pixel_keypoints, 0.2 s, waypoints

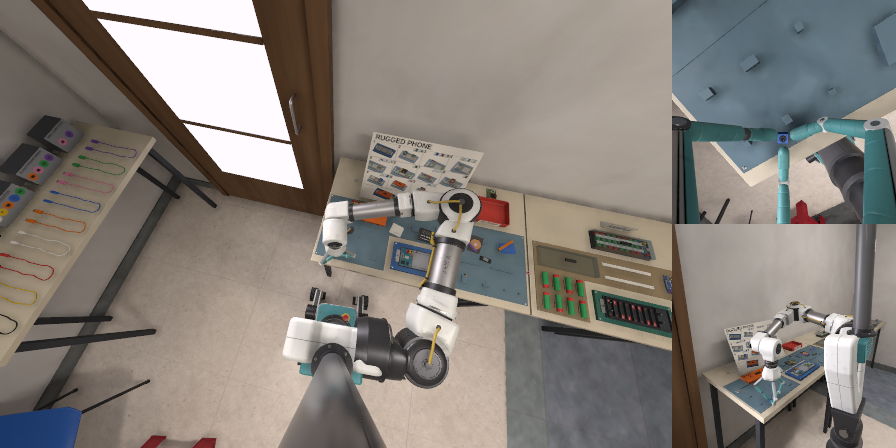R -3 135 979, 0 36 93, 23 91 -35, 19, tips 0 -16 167, 14 8 168, -14 8 167. Base. Camera 948, 0 -36 -93

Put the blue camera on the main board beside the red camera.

R498534503497538503499551503t500500500i500500500m500500500 B500500500
